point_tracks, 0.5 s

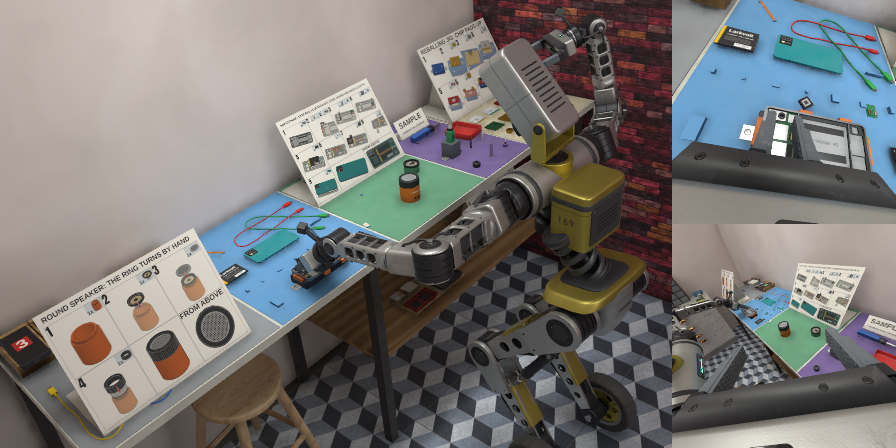R 582 -489 2057, -87 47 11, -17 -51 84, 110. L -88 110 1877, -45 31 84, 71 -45 54, 23. Base. Camera 1125, -13 -84 -53
0: (565.9, 39.6, 2.044)
1: (538.5, 66.6, 2.002)
2: (520.7, 53.2, 2.111)
10: (322.0, 251.4, 1.777)
11: (308.7, 259.5, 1.889)
12: (297.1, 267.1, 1.866)
base: (0.000, 0.000, 0.000)

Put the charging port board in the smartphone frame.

0: (565.9, 39.6, 2.043)
1: (538.6, 66.5, 2.002)
2: (520.8, 53.1, 2.111)
10: (321.7, 249.8, 1.774)
11: (312.0, 255.6, 1.894)
12: (293.2, 268.0, 1.856)
